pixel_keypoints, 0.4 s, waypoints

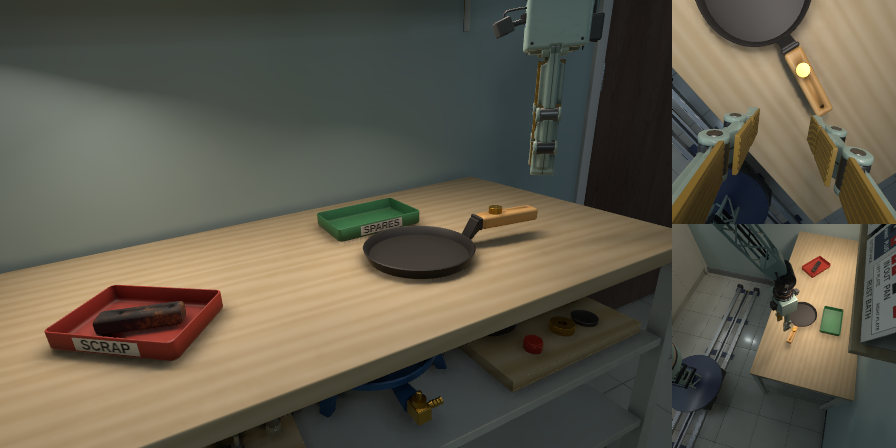R 345 -115 659, 8 94 34, 38 -34 86, 61. Camera 1115, -8 -94 -34

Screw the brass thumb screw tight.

done
